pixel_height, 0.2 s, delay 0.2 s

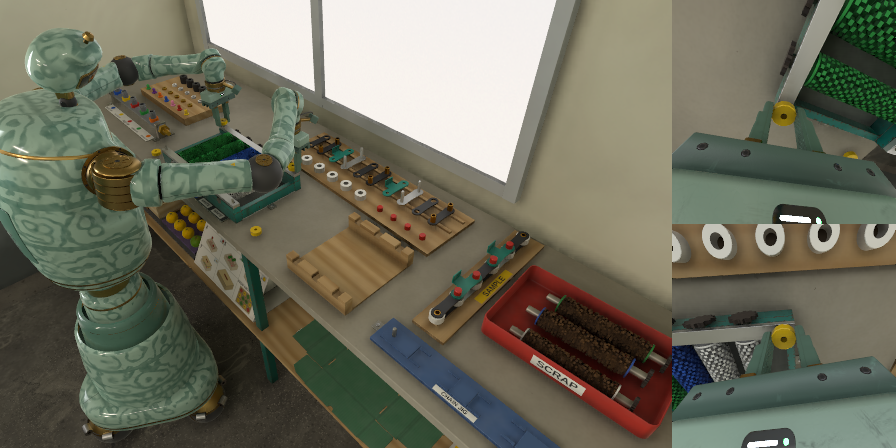R -146 804 1202, 0 100 0, 78 0 -63, 31. L -418 805 1494, 0 100 0, -61 0 -79, 30. Base. Camera 888, -1 66 75, 100 2 0

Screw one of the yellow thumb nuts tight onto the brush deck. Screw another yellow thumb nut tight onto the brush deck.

R292165081499610500492 L222120081500610500491 B500500500
